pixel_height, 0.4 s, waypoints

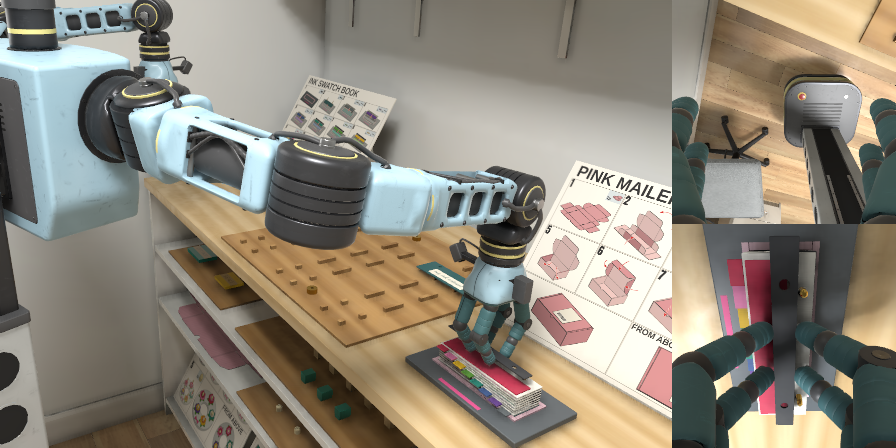R 230 470 760, 0 100 0, 85 0 53, 14, tips 19 -14 131, 19 15 131, -19 15 131, -19 -15 131. L -363 301 1320, 0 100 0, 79 0 -62, 112, tips 19 66 131, 19 -66 131, -19 -66 131, -19 66 131. Base. Camera 538, 1 36 93, 100 -4 0

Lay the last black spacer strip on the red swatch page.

R493345068500500500498t500501500i500499500m500499500r500501500 L158123237500500500500 B500500500
